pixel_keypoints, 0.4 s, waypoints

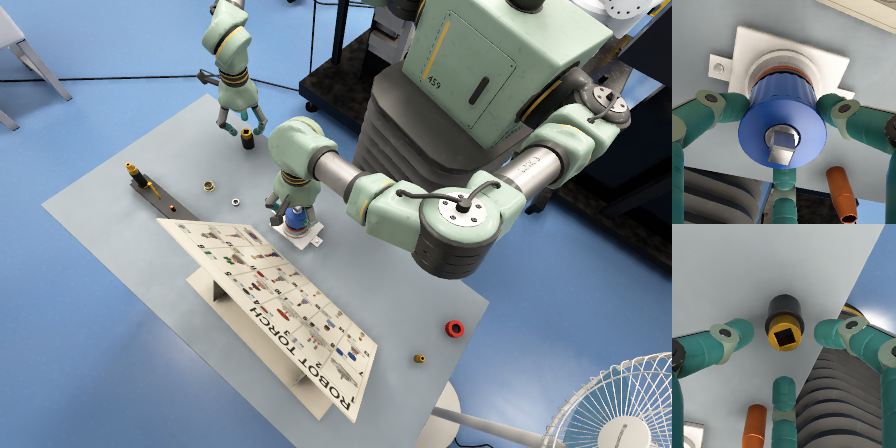R -240 -258 823, -12 42 90, 77 -54 35, 47, tips 0 -31 146, 27 16 146, -28 16 147. L -91 -31 727, -12 42 90, -98 7 -16, 52, tips 0 33 146, 29 -17 146, -30 -17 146. Base. Camera 744, 12 -42 -90

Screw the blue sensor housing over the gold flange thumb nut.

R401298500398360502418345498t500501500i500500500m500500500 L460437504455464524466493483t500485495i484512493m517511493 B500500500
